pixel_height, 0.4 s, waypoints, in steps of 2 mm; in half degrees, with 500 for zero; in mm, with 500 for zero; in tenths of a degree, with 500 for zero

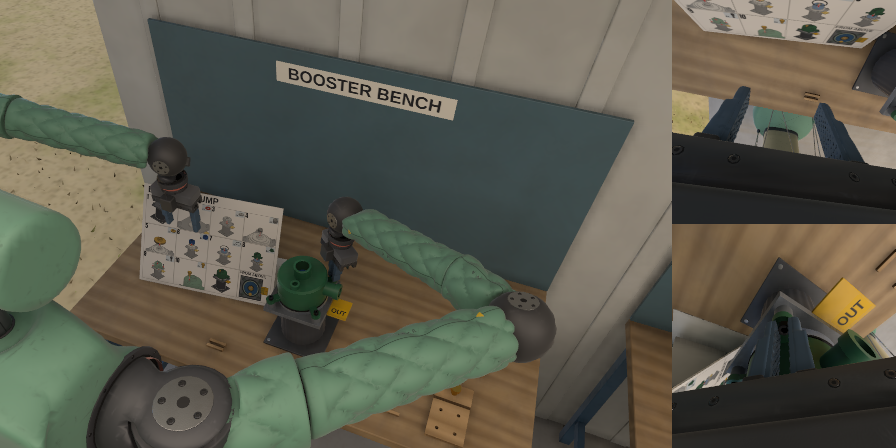R 36 1055 890, -9 99 -5, 46 0 -89, 11. L -353 935 946, 0 100 0, 94 0 -35, 68. Base. Camera 1997, 3 70 71, 100 -4 0

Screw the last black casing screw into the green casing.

R333273470490600496489 L182222531 B500500500
